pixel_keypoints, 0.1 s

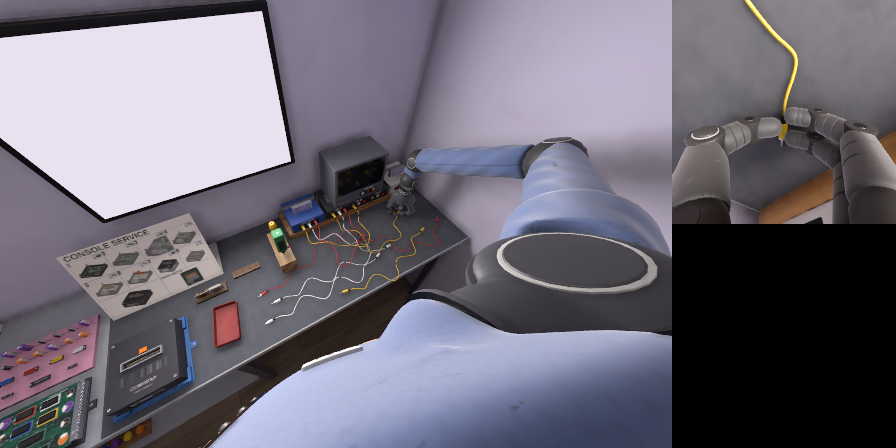R 335 -56 1209, 5 54 84, -92 -30 25, 3, tips 0 -14 158, 15 9 160, -15 12 160. Base. Head -29 52. Camera 926, 0 -62 -79

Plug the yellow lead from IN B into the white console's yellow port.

R565462500562483501559482499t500517488i500488491m500485491 B500500500 E499500
